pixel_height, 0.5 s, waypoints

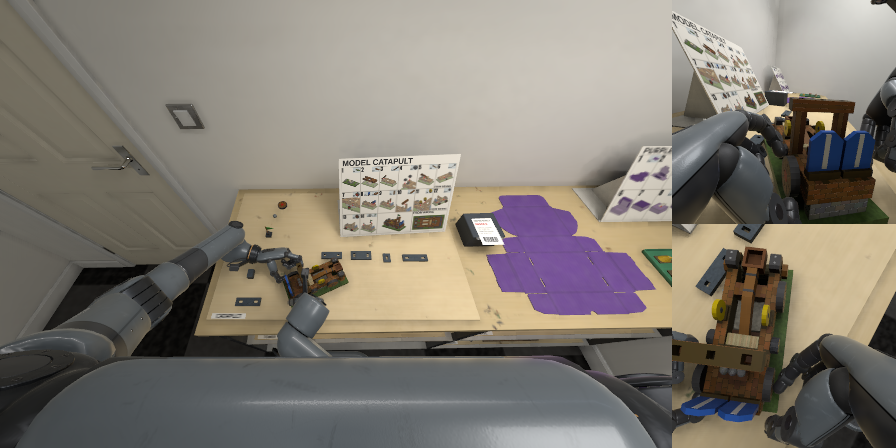R -119 711 186, -70 67 24, 70 70 10, 13, tips 17 26 124, 25 67 126, 6 44 75, -13 40 67. L -145 737 288, 58 64 -51, -80 34 -49, 28, tips 17 -16 108, 27 -76 109, 6 -44 71, -13 -41 64. Base. Head 0 56. Camera 774, 0 83 56, 100 0 0

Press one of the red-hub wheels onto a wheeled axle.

R297302063500500500501t500500500i500501499m500500500r500500500 L290272036494500514492t501495500i500506500m500500503r500501502 B500500500
